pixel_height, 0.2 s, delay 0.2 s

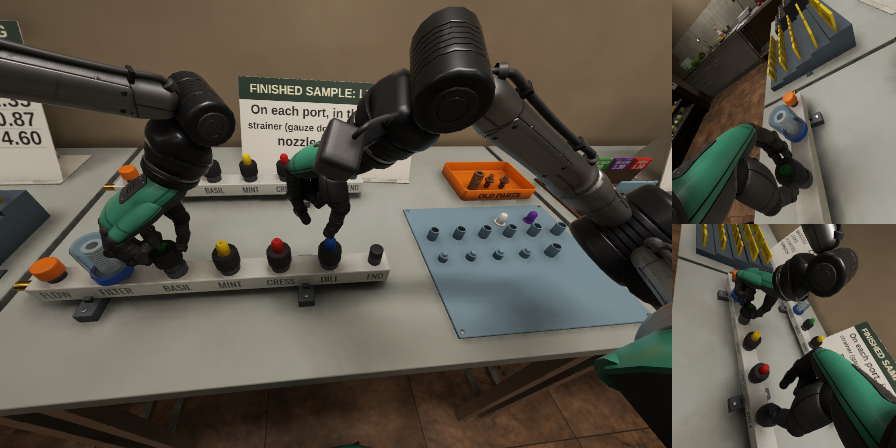R -13 241 252, 0 100 0, -81 0 59, 13, tips 15 27 125, 15 67 125, 7 43 74, -10 40 66, -22 39 60. L -238 304 251, 0 100 0, 91 -1 41, 30, tips 15 -26 124, 24 -71 125, 6 -70 124, -10 -42 56, -22 -42 51. Base. Head -19 36. Camera 407, 3 69 72, 100 -5 0

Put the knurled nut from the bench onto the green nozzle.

R316222167t500500500i500500500m500500500r500500500l500500500 L167253092500500500485t503477493i498512497m500511498r500500500l500500500 B500500500
